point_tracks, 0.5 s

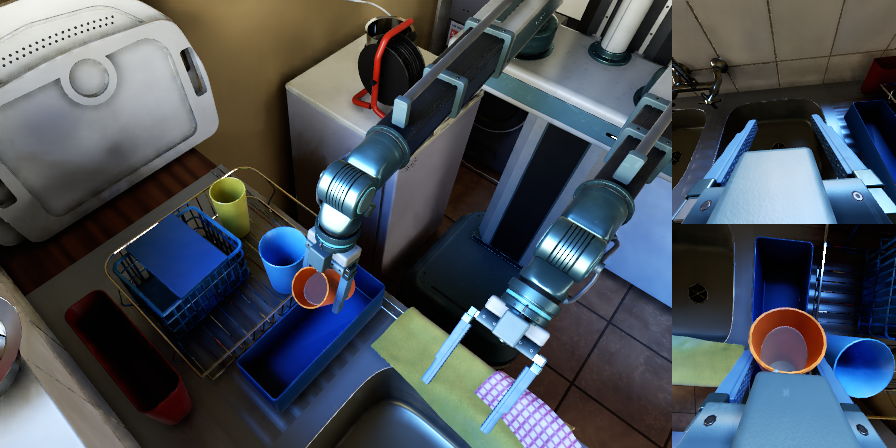R -24 119 809, -17 71 69, -73 -56 39, 63. L 161 228 608, -56 82 8, -74 -55 40, 80. Camera 1740, 1 -60 -80
0: (332.4, 245.3, 0.726)
1: (338.7, 306.7, 0.793)
2: (304.3, 277.2, 0.825)
10: (512.5, 323.6, 0.598)
11: (426.7, 371.6, 0.628)
12: (491.2, 424.8, 0.588)

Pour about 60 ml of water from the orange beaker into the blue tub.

0: (315.3, 260.0, 0.711)
1: (338.6, 303.3, 0.800)
2: (308.3, 277.6, 0.829)
10: (512.6, 323.5, 0.598)
11: (426.8, 371.5, 0.628)
12: (491.3, 424.7, 0.588)
